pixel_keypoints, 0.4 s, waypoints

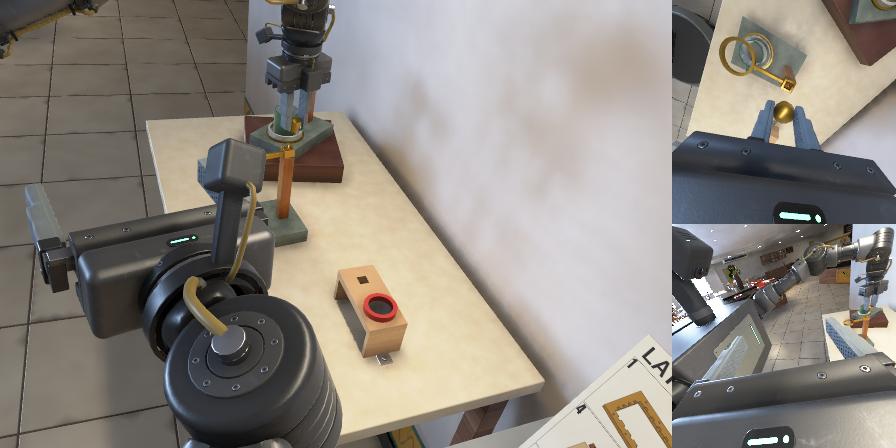R -149 -25 417, -54 -52 67, 83 -20 52, 110. L -77 -192 1059, -13 79 60, 76 -31 57, 27. Base. Camera 1567, 13 -78 -61

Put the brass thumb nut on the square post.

R357593500 L460253517461340514446348518 B500500500
